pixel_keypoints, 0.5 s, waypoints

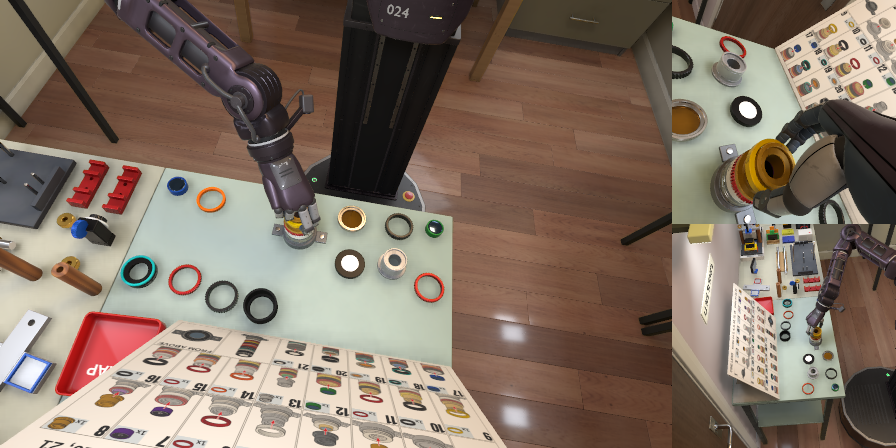R -61 -20 601, -7 45 89, 51 78 -36, 47, tips 13 8 105, 20 68 105, 5 67 105, -8 36 47, -18 35 43. Base. Camera 621, 8 -45 -89

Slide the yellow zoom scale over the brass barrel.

R460426529455469519470505529t501516498i499491499m500493499r500500500l500500500 B500500500
